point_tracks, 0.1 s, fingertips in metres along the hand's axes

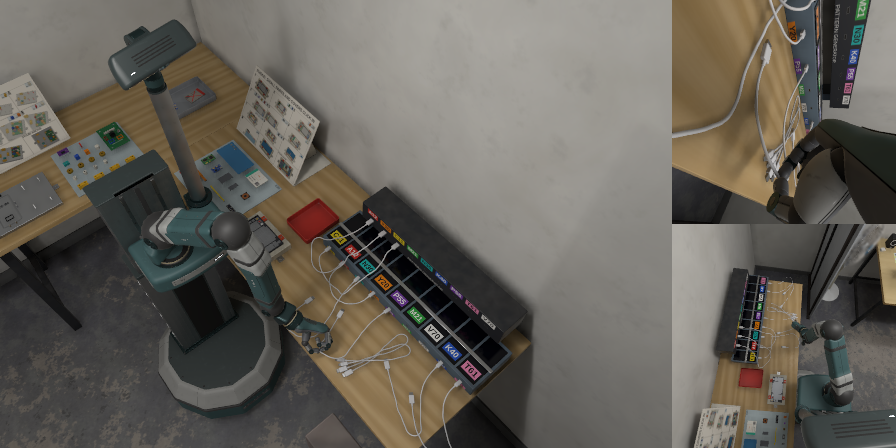R -45 410 1735, 21 96 20, 96 -24 13, 0, tips 17 36 107, 19 49 108, 7 44 65. Base. Camera 1703, -3 -57 -82
0: (312.7, 317.6, 1.711)
1: (317.8, 353.3, 1.734)
2: (323.9, 351.6, 1.737)
3 thumb: (0.017, 0.036, 0.107)
4 index: (0.019, 0.049, 0.108)
5 middle: (0.007, 0.044, 0.065)
base: (0.000, 0.000, 0.000)

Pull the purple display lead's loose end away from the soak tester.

0: (308.0, 321.2, 1.737)
1: (312.8, 356.3, 1.760)
2: (318.8, 354.7, 1.763)
3 thumb: (0.018, 0.040, 0.104)
4 index: (0.021, 0.045, 0.105)
